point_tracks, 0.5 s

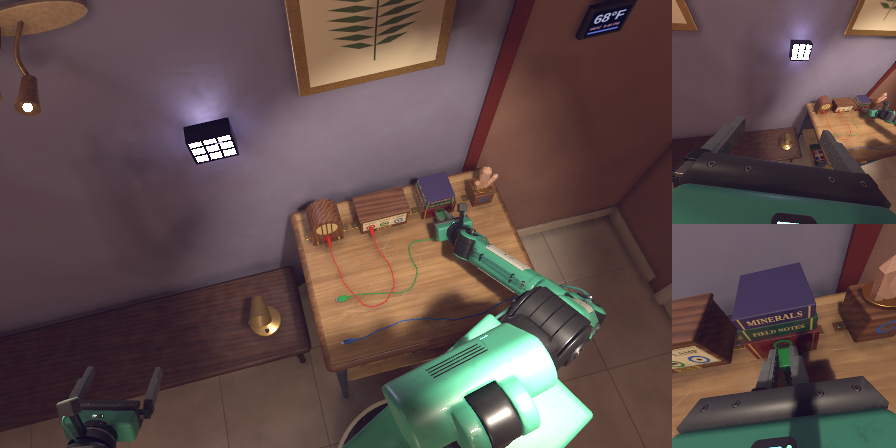R 346 -28 1691, -17 -43 89, 97 -23 8, 17. L -382 272 932, -1 -52 85, 100 2 3, 110. Base. Camera 2381, -5 -45 -89
0: (455.1, 230.7, 1.584)
1: (435.8, 215.8, 1.689)
2: (446.6, 213.2, 1.692)
10: (97.1, 432.2, 0.829)
11: (158.9, 374.9, 0.934)
12: (85.7, 373.9, 0.930)
base: (0.000, 0.000, 0.000)

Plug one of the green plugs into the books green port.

0: (453.6, 227.0, 1.589)
1: (436.8, 211.8, 1.695)
2: (442.7, 210.4, 1.696)
10: (96.8, 432.8, 0.829)
11: (158.7, 375.4, 0.933)
12: (85.5, 374.4, 0.930)
